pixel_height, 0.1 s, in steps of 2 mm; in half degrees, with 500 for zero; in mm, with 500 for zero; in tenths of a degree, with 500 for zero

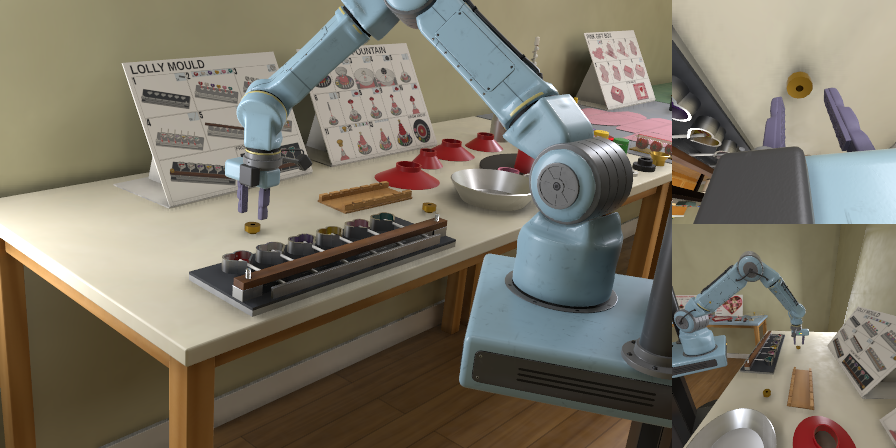R -105 477 1356, 0 100 -1, -78 0 63, 40. Base. Camera 1303, 2 34 94, 100 -7 0

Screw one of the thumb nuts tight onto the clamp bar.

R259218406501501500500 B500500500
